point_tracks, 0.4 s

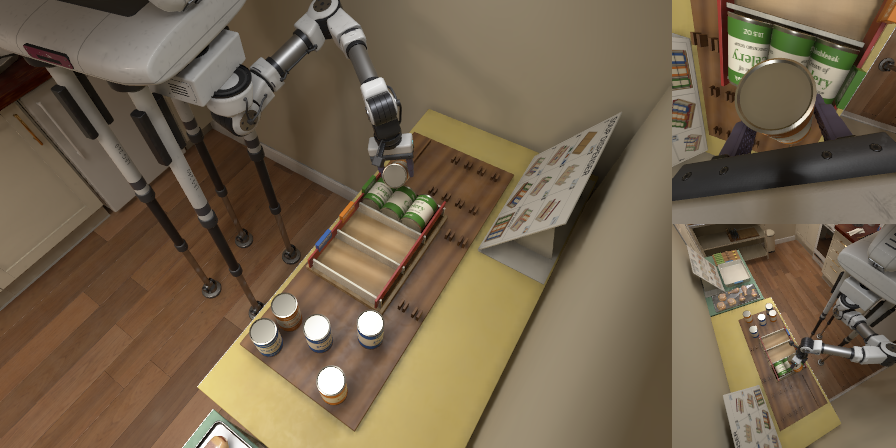R 169 -141 1187, 27 58 77, -95 4 31, 65. Base. Camera 1093, -6 -55 -83
0: (388.5, 140.0, 1.095)
1: (411.8, 170.6, 1.174)
2: (381.3, 173.0, 1.200)
base: (0.000, 0.000, 0.000)

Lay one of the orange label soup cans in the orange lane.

0: (373.6, 162.9, 1.053)
1: (397.5, 185.9, 1.144)
2: (370.7, 183.0, 1.173)
